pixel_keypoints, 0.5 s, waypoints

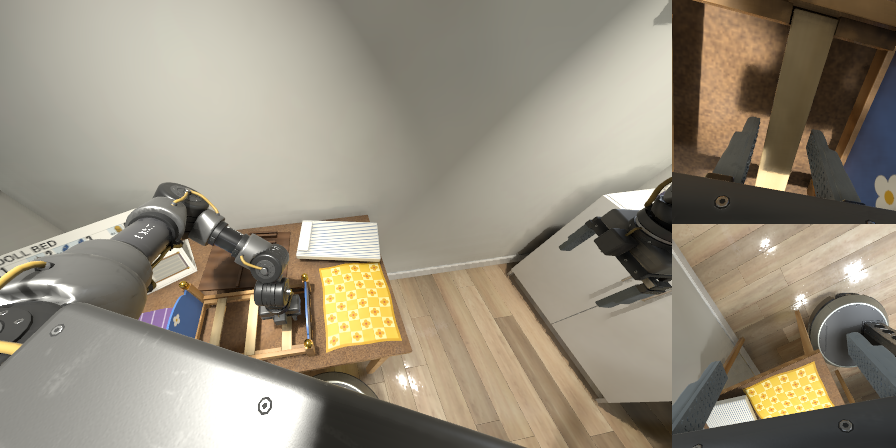R 487 93 435, 0 64 77, -8 77 -64, 110. L -161 303 728, 0 64 77, 99 -11 9, 44. Base. Camera 817, 0 -64 -77

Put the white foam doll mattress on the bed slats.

R814514500 L439601421 B500500500
